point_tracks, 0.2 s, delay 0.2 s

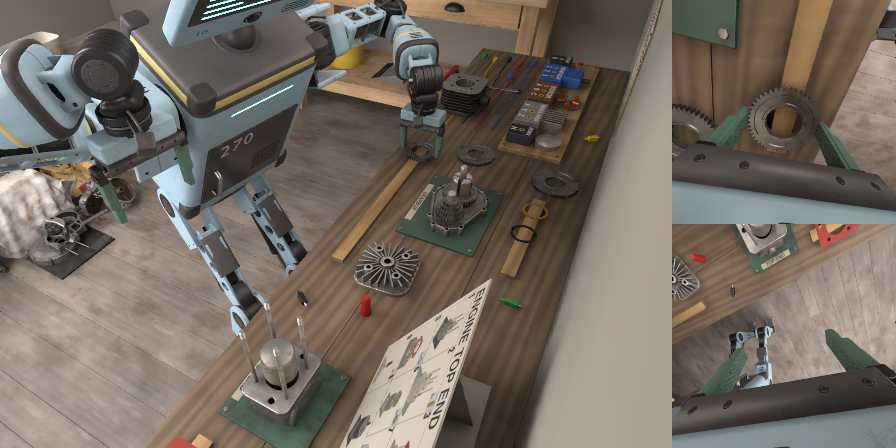R -278 -45 755, 5 75 67, -68 51 -52, 110. L 238 -213 1384, 5 74 67, -86 -31 40, 91. Base. Camera 800, -5 -75 -67
0: (128.5, 125.1, 0.676)
1: (189.5, 174.1, 0.789)
2: (115.6, 214.9, 0.721)
10: (422.6, 109.3, 1.303)
11: (401.4, 142.5, 1.407)
12: (438.3, 152.3, 1.362)
base: (0.000, 0.000, 0.000)

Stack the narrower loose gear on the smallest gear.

0: (128.6, 125.1, 0.676)
1: (189.6, 174.1, 0.789)
2: (115.7, 214.9, 0.721)
10: (423.6, 103.6, 1.289)
11: (403.9, 138.1, 1.390)
12: (437.7, 146.9, 1.350)
